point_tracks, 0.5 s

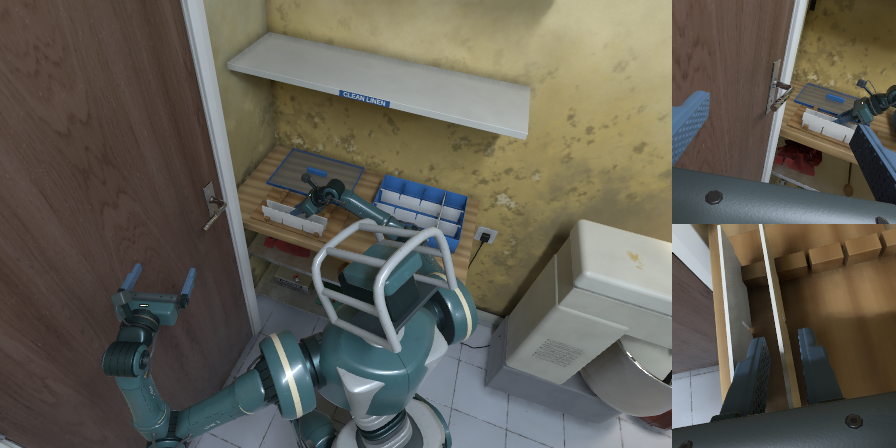R -147 -51 1418, -68 29 68, 36 -67 65, 24. L -384 108 864, 2 -68 74, 99 9 6, 110. Base. Camera 1066, 5 -68 -73
0: (316.0, 198.3, 1.337)
1: (292.4, 213.1, 1.403)
2: (297.6, 205.4, 1.432)
10: (143.2, 317.2, 0.775)
11: (193.2, 273.6, 0.867)
12: (134.0, 269.0, 0.860)
base: (0.000, 0.000, 0.000)

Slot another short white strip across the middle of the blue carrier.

0: (316.0, 198.3, 1.336)
1: (293.8, 211.0, 1.411)
2: (296.2, 207.5, 1.424)
